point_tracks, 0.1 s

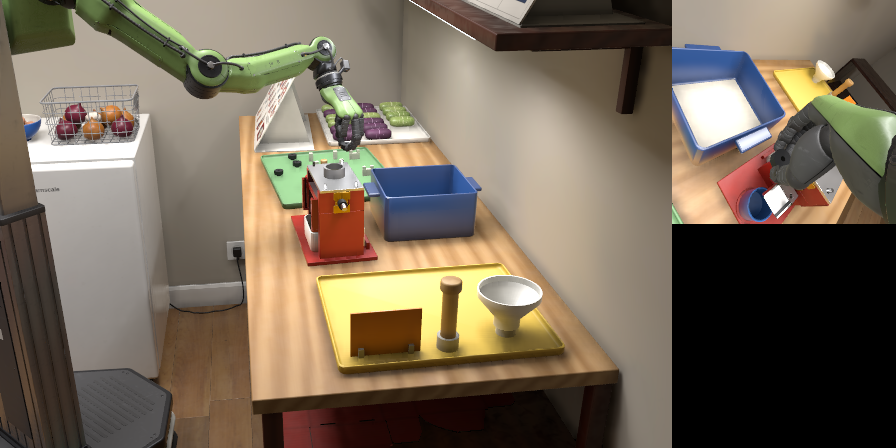R 27 -194 1815, -5 90 43, 62 37 -69, 18, tips 15 28 124, 23 61 125, 6 62 125, -10 43 56. Base. Camera 763, -1 -91 -40
0: (349.1, 93.9, 1.764)
1: (341.1, 140.2, 1.829)
2: (351.2, 144.9, 1.802)
3: (0.015, 0.028, 0.124)
4: (0.023, 0.061, 0.125)
5: (0.006, 0.062, 0.125)
6: (-0.010, 0.043, 0.056)
base: (0.000, 0.000, 0.000)

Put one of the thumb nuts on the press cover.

0: (346.8, 89.8, 1.737)
1: (342.2, 138.0, 1.797)
2: (347.4, 141.0, 1.778)
3: (0.015, 0.042, 0.121)
4: (0.023, 0.055, 0.123)
5: (0.006, 0.054, 0.123)
6: (-0.010, 0.043, 0.055)
